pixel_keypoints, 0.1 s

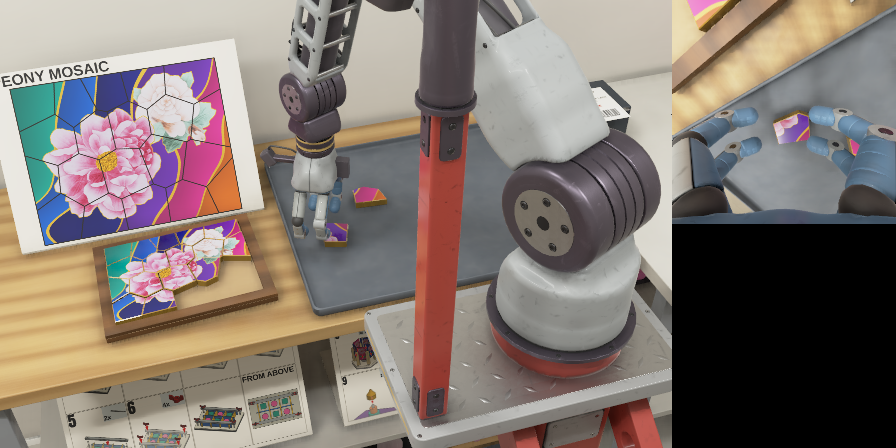R -28 -2 1369, 3 78 63, 22 -62 75, 51, tips 18 -33 133, 18 33 133, -18 33 132, -18 -34 132. Base. Camera 903, -4 -78 -63

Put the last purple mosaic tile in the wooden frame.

R493412507495521505498478509t500499499i500500500m500500500r500500500 B500500500
